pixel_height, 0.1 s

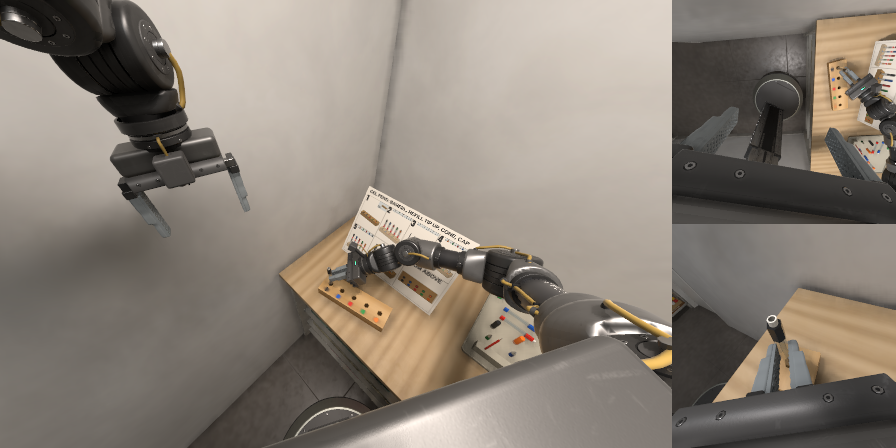R -10 697 418, -82 57 5, 7 2 100, 13. L -208 248 260, 4 100 -8, 88 0 48, 110. Base. Camera 792, 0 72 69, 100 0 0

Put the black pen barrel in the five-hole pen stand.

R332276085500500499494 L205213543500500500500 B500500500
